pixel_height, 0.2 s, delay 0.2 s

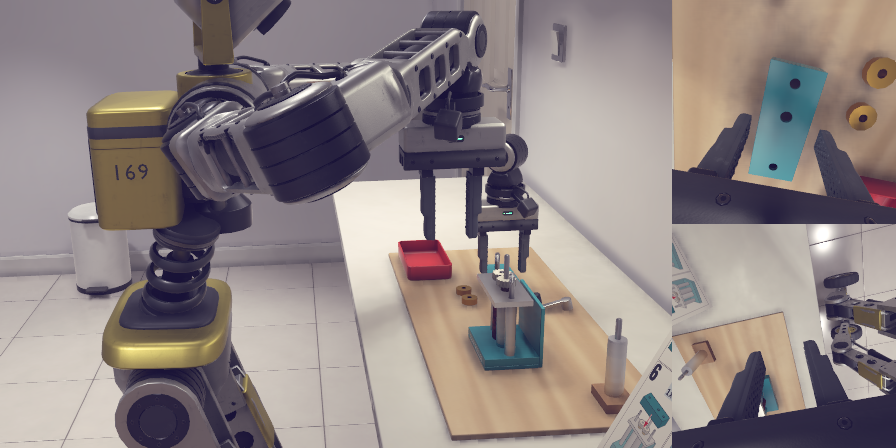R 122 287 921, 0 100 0, -100 0 -6, 37. L 288 529 1450, 0 100 0, -100 0 -6, 60. Base. Camera 581, -1 29 96, 100 3 0

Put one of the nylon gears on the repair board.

R449227293 L503237125500500501487
